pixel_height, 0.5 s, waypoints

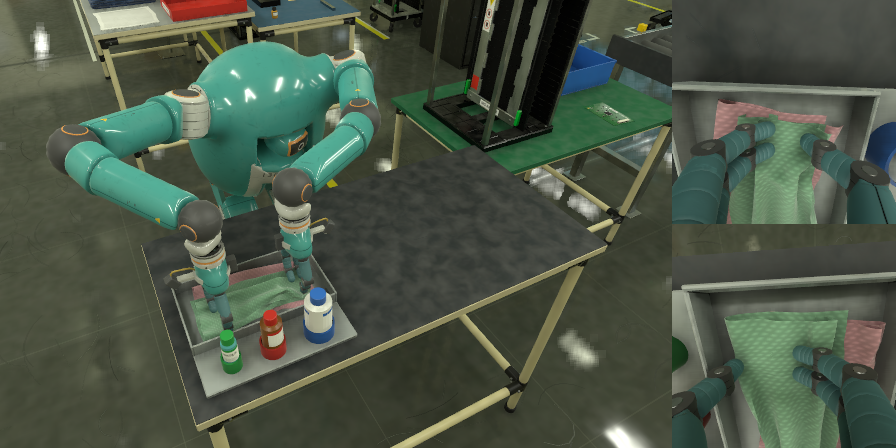R -221 767 620, 0 100 0, -44 0 90, 48, tips 0 -49 145, 12 17 147, -12 16 147. L -71 765 703, 2 100 -5, 44 -5 -90, 24, tips 0 25 146, 12 -17 147, -12 -16 147. Base. Camera 798, 1 66 76, 100 -1 0

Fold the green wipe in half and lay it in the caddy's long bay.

R220310029500500500501t500500500i500501500m500501500 L298279031500500500520t500520500i500498501m500499499 B500500500
